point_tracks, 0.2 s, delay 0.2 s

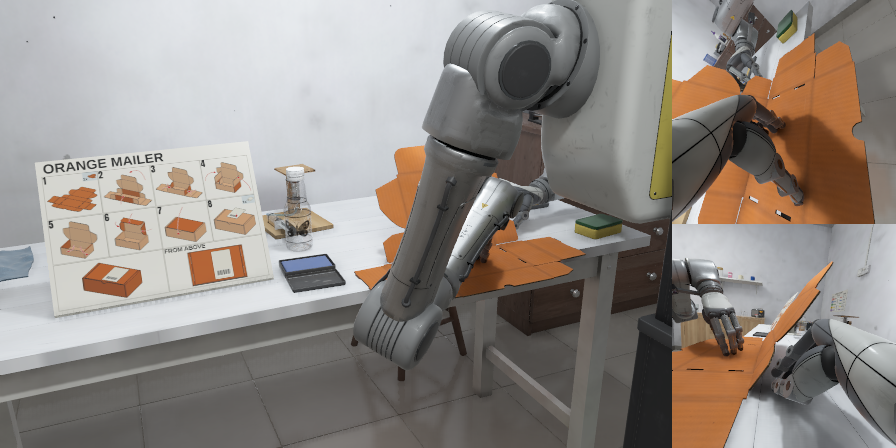R 400 8 1450, -41 84 -34, -87 -48 -13, 1, tips 16 38 134, 25 55 136, 6 55 135, -11 56 132. L 279 85 1259, -13 89 45, -58 30 -76, 94, tips 10 2 135, 24 -108 136, 6 -109 136, -11 -110 131. Base. Camera 1263, -3 -95 -32
0: (518.0, 185.0, 1.491)
1: (506.1, 228.4, 1.451)
2: (498.8, 224.2, 1.449)
3: (0.016, 0.038, 0.134)
4: (0.025, 0.055, 0.136)
5: (0.006, 0.055, 0.135)
6: (-0.011, 0.056, 0.132)
10: (483.2, 212.2, 1.205)
11: (458.0, 273.9, 1.216)
12: (480.4, 254.6, 1.302)
13: (0.010, 0.002, 0.135)
14: (0.024, -0.108, 0.136)
15: (0.006, -0.109, 0.136)
16: (-0.011, -0.110, 0.131)
base: (0.000, 0.000, 0.000)

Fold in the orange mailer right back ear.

0: (521.6, 185.4, 1.480)
1: (507.7, 229.7, 1.447)
2: (500.8, 225.5, 1.444)
3: (0.018, 0.046, 0.134)
4: (0.025, 0.054, 0.135)
6: (-0.011, 0.055, 0.132)
10: (482.8, 216.6, 1.213)
11: (458.8, 276.0, 1.226)
12: (476.7, 261.7, 1.299)
13: (0.009, -0.011, 0.137)
14: (0.025, -0.101, 0.137)
15: (0.006, -0.106, 0.135)
16: (-0.011, -0.111, 0.131)
base: (0.000, 0.000, 0.001)
